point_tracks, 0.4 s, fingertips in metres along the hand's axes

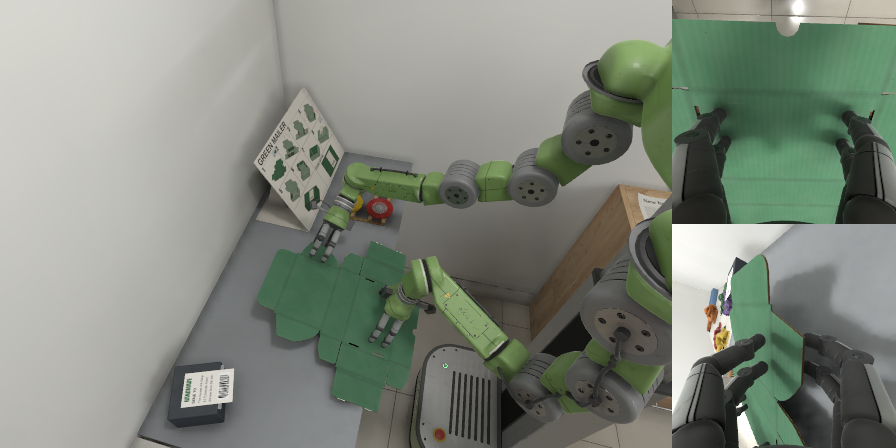R -52 89 1161, -46 89 -6, -11 1 99, 40, tips 18 -28 146, 18 28 147, -18 28 147, -18 -28 147. L 130 255 1092, -30 55 78, -26 74 -62, 126, tips 18 73 147, 18 -73 147, -18 -73 147, -18 73 147. Base. Camera 1016, -1 -64 -77
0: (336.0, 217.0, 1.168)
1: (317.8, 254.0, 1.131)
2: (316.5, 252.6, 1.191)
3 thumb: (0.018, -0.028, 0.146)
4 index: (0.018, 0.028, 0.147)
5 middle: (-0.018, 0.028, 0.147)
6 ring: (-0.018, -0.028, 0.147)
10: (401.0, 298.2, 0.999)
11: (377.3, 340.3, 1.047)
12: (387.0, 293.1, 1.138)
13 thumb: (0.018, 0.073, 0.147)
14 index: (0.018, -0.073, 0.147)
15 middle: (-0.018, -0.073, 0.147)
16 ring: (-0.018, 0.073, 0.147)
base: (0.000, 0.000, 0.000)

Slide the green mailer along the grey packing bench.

0: (335.4, 217.9, 1.166)
1: (317.1, 254.9, 1.129)
2: (315.9, 253.5, 1.189)
3 thumb: (0.018, -0.028, 0.147)
10: (404.4, 300.3, 0.981)
11: (379.7, 342.1, 1.031)
12: (389.7, 294.9, 1.119)
13 thumb: (0.019, 0.070, 0.148)
14 index: (0.018, -0.068, 0.148)
